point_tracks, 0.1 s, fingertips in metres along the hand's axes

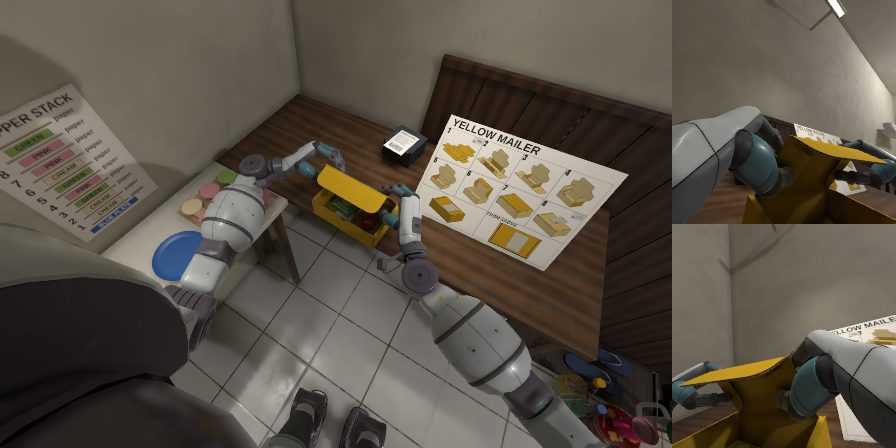R 129 -79 755, -46 -48 75, 45 -85 -27, 4, tips 22 44 151, 29 69 153, 6 68 153. L 9 -158 804, 90 41 16, -44 86 27, 2, tips 23 -42 151, 30 -65 153, 6 -64 152. Base. Camera 1521, 0 -55 -84
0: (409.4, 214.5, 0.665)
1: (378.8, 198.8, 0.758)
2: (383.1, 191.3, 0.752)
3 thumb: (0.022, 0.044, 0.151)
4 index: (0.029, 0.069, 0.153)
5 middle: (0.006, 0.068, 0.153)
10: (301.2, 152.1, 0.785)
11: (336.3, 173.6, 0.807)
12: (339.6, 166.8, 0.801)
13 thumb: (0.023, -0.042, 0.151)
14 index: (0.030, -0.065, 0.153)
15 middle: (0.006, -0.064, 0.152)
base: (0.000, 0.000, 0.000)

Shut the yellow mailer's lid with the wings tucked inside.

0: (408.8, 215.0, 0.669)
1: (378.8, 198.6, 0.761)
2: (382.3, 192.4, 0.756)
3 thumb: (0.021, 0.051, 0.150)
4 index: (0.029, 0.061, 0.151)
5 middle: (0.006, 0.064, 0.152)
10: (301.9, 152.5, 0.788)
11: (337.0, 173.7, 0.810)
12: (340.0, 167.7, 0.804)
13 thumb: (0.021, -0.049, 0.149)
14 index: (0.029, -0.056, 0.150)
15 middle: (0.006, -0.060, 0.152)
